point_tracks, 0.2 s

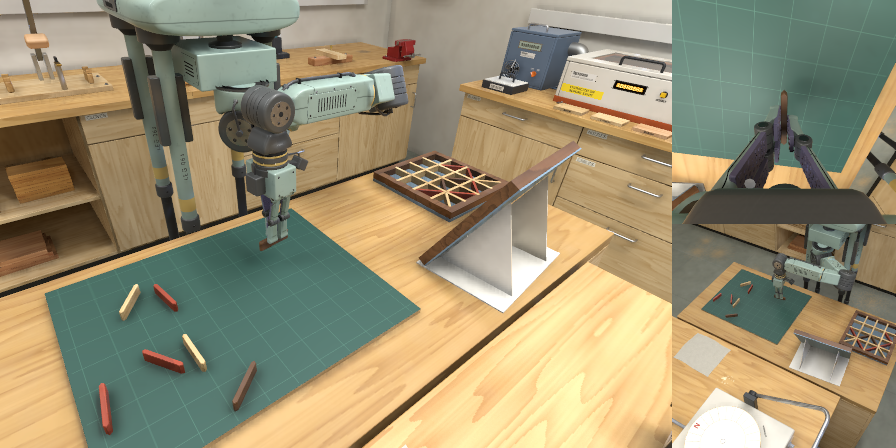R -125 13 816, -4 84 54, -73 -39 55, 7. Base. Camera 548, 4 -84 -55
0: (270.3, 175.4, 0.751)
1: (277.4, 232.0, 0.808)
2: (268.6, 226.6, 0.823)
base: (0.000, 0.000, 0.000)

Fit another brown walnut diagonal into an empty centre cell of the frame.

0: (294.4, 167.3, 0.784)
1: (298.8, 221.2, 0.845)
2: (291.8, 217.6, 0.855)
